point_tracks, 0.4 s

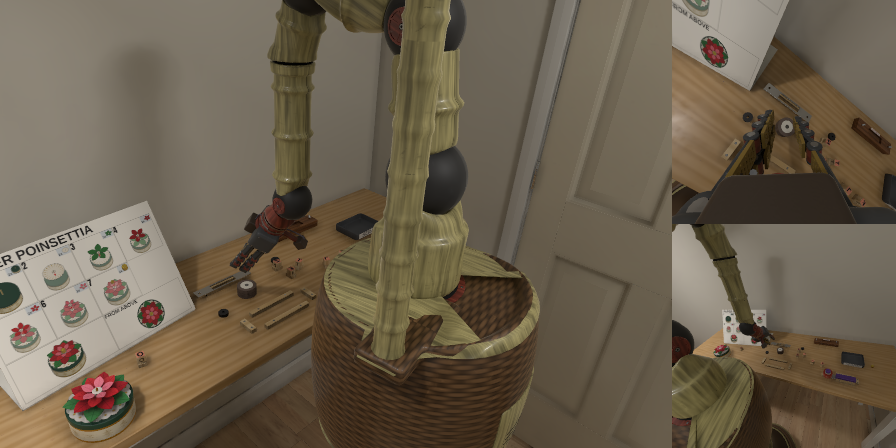R -229 83 1217, -50 48 72, 18 -76 63, 30. Camera 1612, 4 -88 -47
0: (261.6, 234.2, 1.130)
1: (239.4, 264.8, 1.201)
2: (245.6, 248.5, 1.233)

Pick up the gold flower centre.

0: (286.4, 220.5, 1.200)
1: (266.9, 247.1, 1.282)
2: (276.8, 233.6, 1.312)
